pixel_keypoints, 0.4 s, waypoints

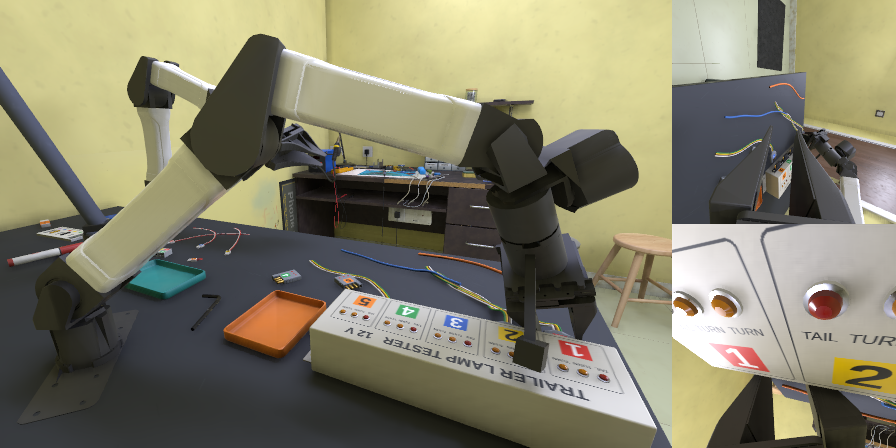R 264 137 378, 50 74 46, -81 22 54, 32. L -38 -155 749, 82 57 -11, 38 -67 -64, 25. Camera 279, -2 -96 -30

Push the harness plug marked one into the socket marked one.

R700571494740669509699674487 L443360500
